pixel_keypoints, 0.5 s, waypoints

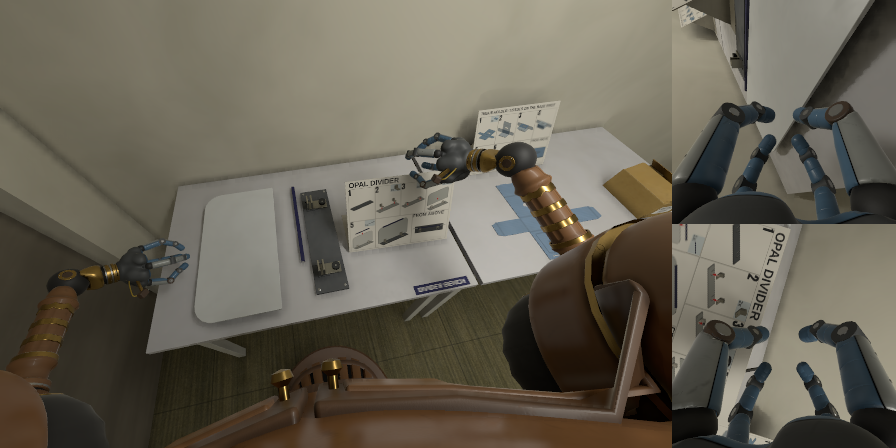R 272 -208 820, -54 -20 82, 27 -96 -6, 65, tips 0 -42 179, 42 0 178, 0 42 179, -42 0 179. L -563 121 904, 63 -16 76, 18 98 6, 43, tips 0 31 179, 31 0 179, 0 -31 178, -31 0 178. Base. Head -11 56. Camera 922, 0 -55 -83

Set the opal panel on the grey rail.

R614404500577425500585384500t500500500i500500500m500500500r500500500 L319568572358565563354538560t500500500i500500500m500500500r500500500 B500500500
